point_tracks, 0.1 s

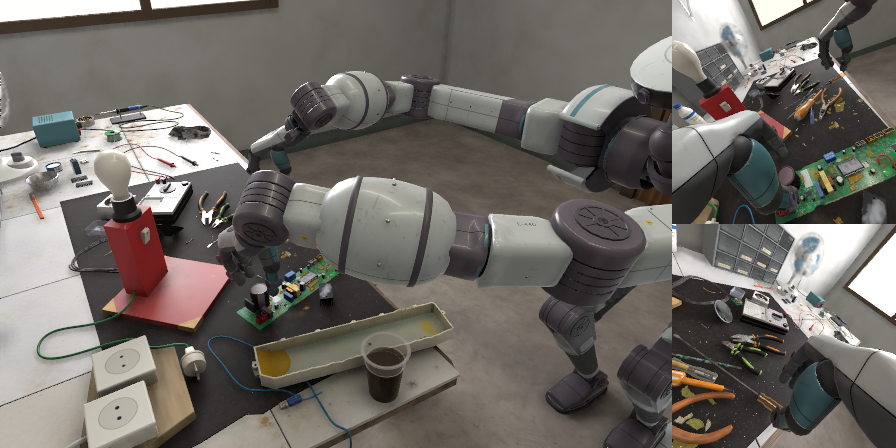R -168 -101 1190, -2 84 54, -89 -26 38, 42, tips 21 27 153, 30 89 155, 6 89 154. L -145 104 860, 12 78 61, 78 31 -55, 52, tips 22 -22 153, 30 -94 154, 6 -94 154. Camera 603, -2 -85 -53
0: (267.2, 140.4, 1.125)
1: (280.1, 186.8, 1.178)
2: (260.1, 181.2, 1.201)
3: (0.021, 0.027, 0.153)
4: (0.030, 0.089, 0.155)
5: (0.006, 0.089, 0.154)
10: (241.2, 228.8, 0.786)
11: (270.5, 285.9, 0.840)
12: (244.3, 271.4, 0.880)
13: (0.022, -0.022, 0.153)
14: (0.030, -0.094, 0.154)
15: (0.006, -0.094, 0.154)

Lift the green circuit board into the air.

0: (268.0, 147.7, 1.136)
1: (280.8, 193.3, 1.189)
2: (260.7, 187.6, 1.213)
3: (0.022, 0.026, 0.153)
4: (0.030, 0.090, 0.155)
5: (0.006, 0.090, 0.154)
10: (242.4, 238.4, 0.796)
11: (271.3, 294.2, 0.850)
12: (245.3, 279.4, 0.889)
